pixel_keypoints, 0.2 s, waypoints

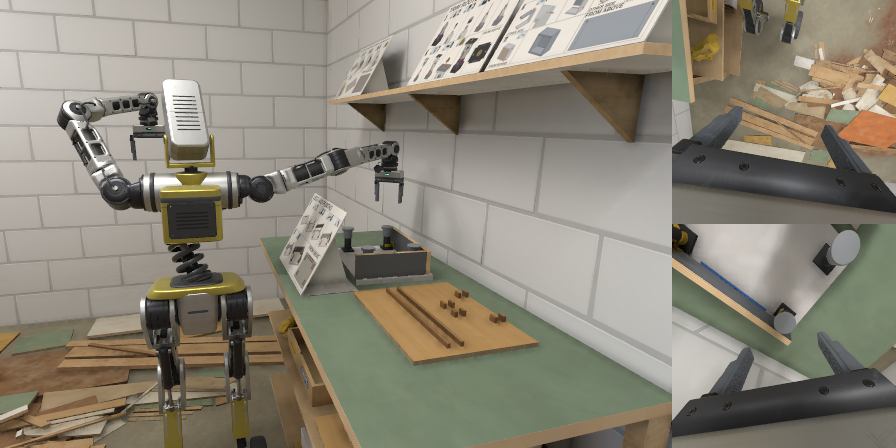R 218 -102 1811, -1 98 22, -89 -11 45, 90. L -713 -259 1683, -1 98 22, -96 5 -28, 110. Base. Camera 1371, 1 -98 -22

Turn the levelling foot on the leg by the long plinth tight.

done
